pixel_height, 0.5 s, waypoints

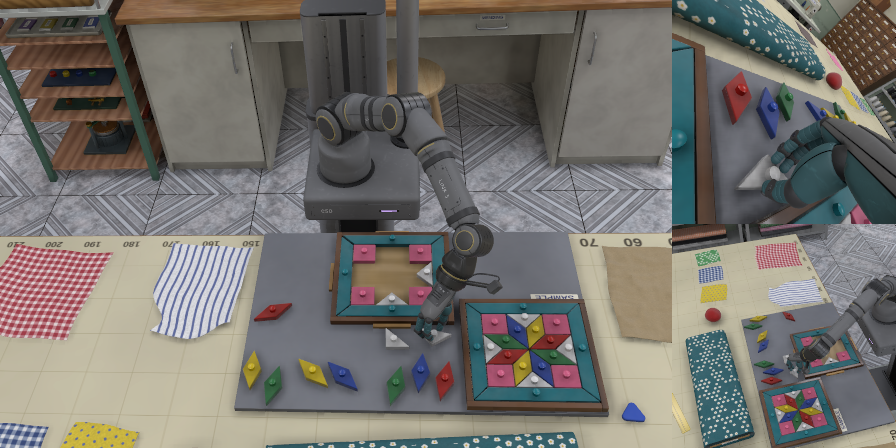R 119 1233 904, 0 100 0, -80 0 -60, 18, tips 13 24 105, 20 55 105, 5 55 106. Base. Camera 1270, -5 71 70, 100 7 0

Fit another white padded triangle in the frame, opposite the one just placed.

R433330037499500501486t500508500i500492500m500491500 B500500500
